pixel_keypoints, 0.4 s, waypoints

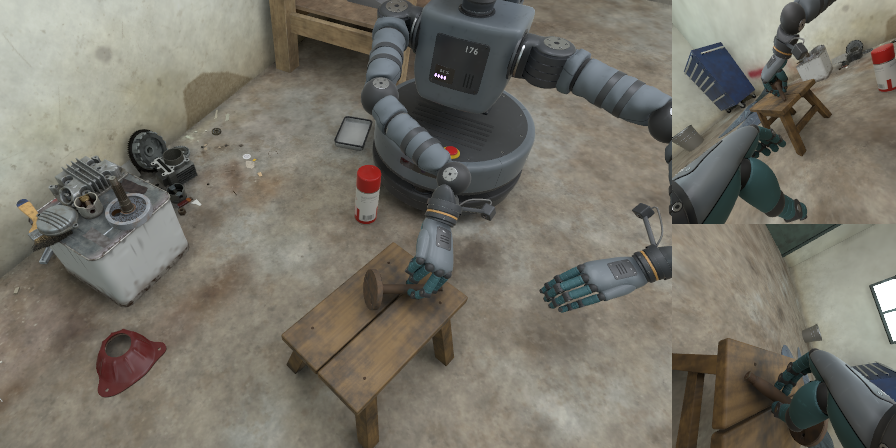R 152 124 863, -47 71 52, 10 63 -77, 13, tips 14 29 124, 23 56 126, 7 57 124, -10 43 56, -22 42 51. L 465 137 900, -33 56 76, 93 5 36, 84, tips 15 3 125, 22 -96 126, 4 -97 126, -12 -97 121, -28 -96 107. Camera 972, 0 -65 -76

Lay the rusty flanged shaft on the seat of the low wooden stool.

R614529498576587493578598504t503525491i498489496m499490496r500500500l500500500 L774556500745599499709600501t500500500i500500500m500500500r500500500l500498500
